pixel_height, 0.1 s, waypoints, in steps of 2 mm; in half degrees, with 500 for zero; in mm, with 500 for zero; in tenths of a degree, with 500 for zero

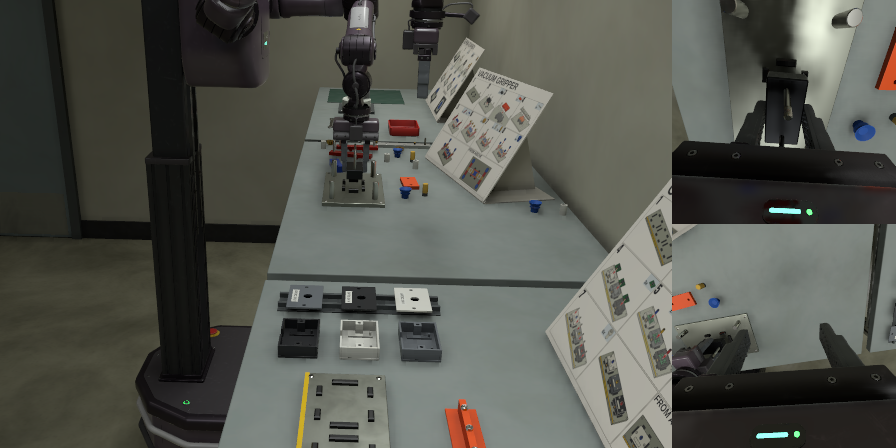R 180 234 1389, 0 100 0, -12 0 -99, 79. L 56 476 1646, 0 100 0, 100 0 -2, 39. Base. Camera 1390, 1 36 93, 100 -2 0

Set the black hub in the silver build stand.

R422087578500499501500 L353173447500501500461 B500500500
